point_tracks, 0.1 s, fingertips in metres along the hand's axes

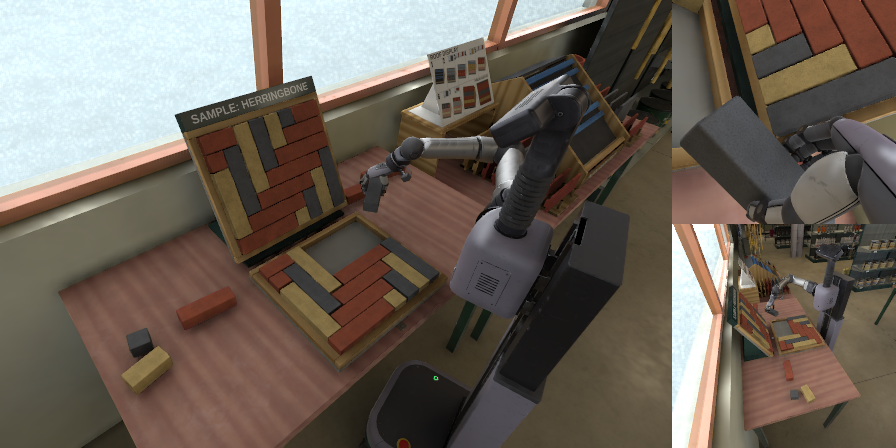R 126 -107 1343, -5 75 66, -98 -17 12, 43, tips 12 11 105, 18 66 105, 3 67 106, -10 67 102. Base. Camera 1720, 6 -75 -66
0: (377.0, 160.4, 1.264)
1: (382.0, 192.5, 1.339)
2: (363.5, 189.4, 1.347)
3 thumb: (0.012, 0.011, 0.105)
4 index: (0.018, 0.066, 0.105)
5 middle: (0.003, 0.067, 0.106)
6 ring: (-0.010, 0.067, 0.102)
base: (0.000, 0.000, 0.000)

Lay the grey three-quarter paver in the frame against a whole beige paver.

0: (368.0, 166.2, 1.232)
1: (371.1, 197.6, 1.311)
2: (356.6, 196.7, 1.310)
3 thumb: (0.012, 0.042, 0.097)
4 index: (0.018, 0.049, 0.101)
5 middle: (0.003, 0.056, 0.103)
6 ring: (-0.010, 0.062, 0.101)
